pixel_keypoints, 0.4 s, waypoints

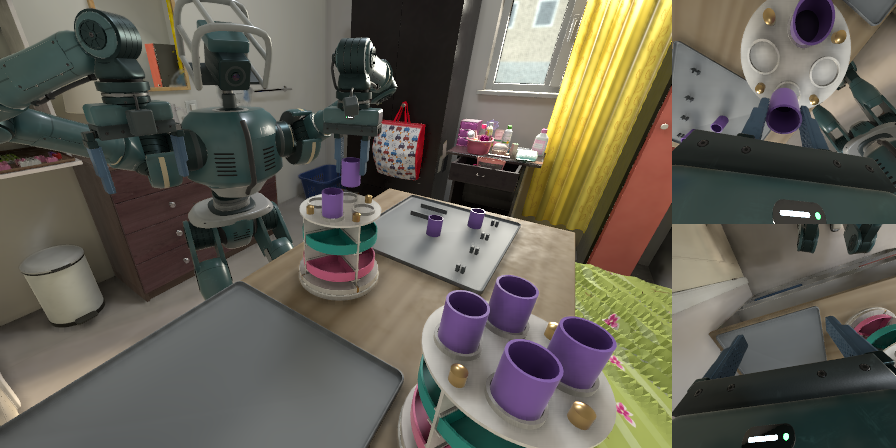R -327 -82 527, -1 89 45, 64 -34 69, 110. L 33 -122 651, -1 89 46, -94 -16 29, 41. Base. Camera 1240, 2 -89 -46

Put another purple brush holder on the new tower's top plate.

R293319499 L483343475472430476496434478 B500500500
